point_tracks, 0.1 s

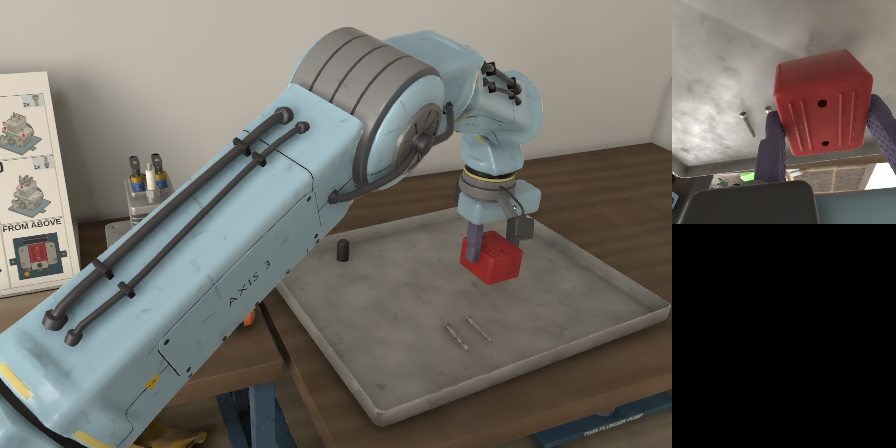R 187 37 828, -3 88 47, 90 -18 40, 56. Base. Camera 507, 3 -88 -48
0: (488.8, 167.7, 0.771)
1: (451.9, 256.3, 0.813)
2: (497.7, 245.0, 0.843)
base: (0.000, 0.000, 0.000)

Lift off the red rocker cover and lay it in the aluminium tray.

0: (488.4, 192.6, 0.787)
1: (454.3, 277.8, 0.831)
2: (495.8, 266.5, 0.858)
